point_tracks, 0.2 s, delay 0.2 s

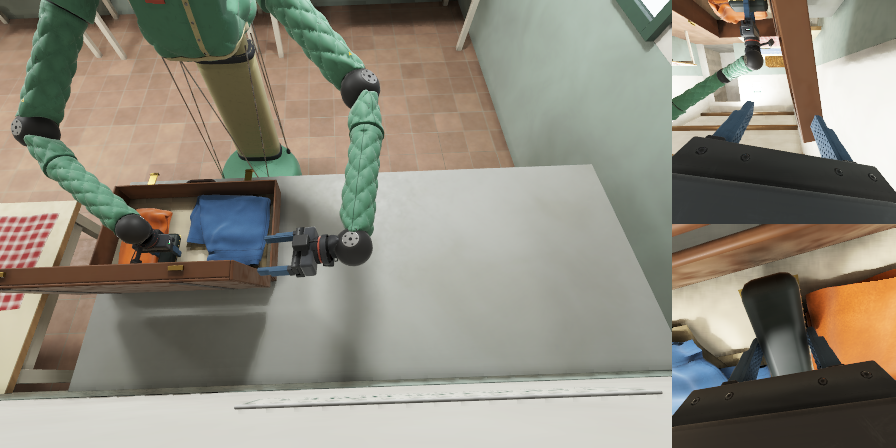R -596 106 1114, 2 43 90, -100 4 0, 60. L -164 74 747, -98 10 17, -3 77 -64, 81. Base. Camera 1894, -2 -43 -90
0: (148.9, 239.8, 1.006)
1: (178.8, 252.4, 1.114)
2: (156.4, 253.3, 1.114)
10: (314.8, 249.4, 0.727)
11: (262.4, 272.2, 0.715)
12: (269.6, 237.0, 0.780)
base: (0.000, 0.000, 0.000)

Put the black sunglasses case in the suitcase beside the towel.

0: (150.9, 240.8, 1.016)
1: (178.9, 253.3, 1.124)
2: (159.6, 254.1, 1.124)
10: (314.0, 259.1, 0.722)
11: (261.3, 282.7, 0.709)
12: (265.3, 242.1, 0.756)
